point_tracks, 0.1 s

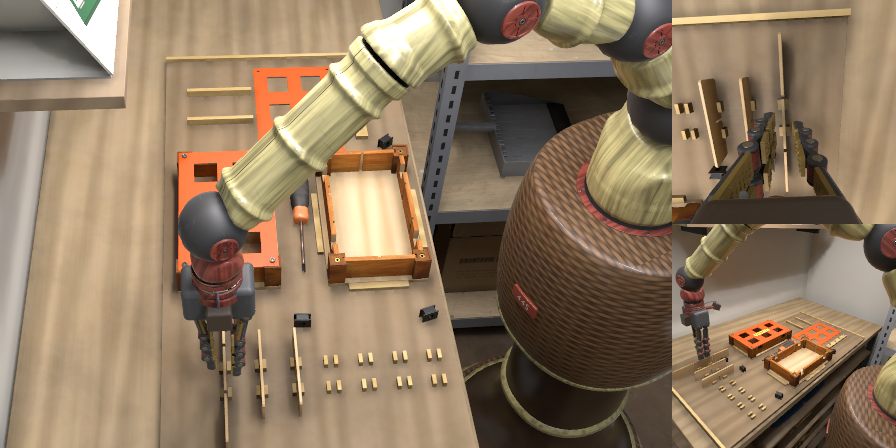R -157 183 1317, -5 65 75, -99 5 -10, 20. Base. Camera 1208, 5 -65 -75
0: (218.8, 303.3, 1.227)
1: (237.2, 353.1, 1.319)
2: (208.1, 354.9, 1.315)
base: (0.000, 0.000, 0.000)

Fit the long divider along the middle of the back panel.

0: (218.8, 304.8, 1.229)
1: (237.3, 354.4, 1.322)
2: (208.2, 356.2, 1.318)
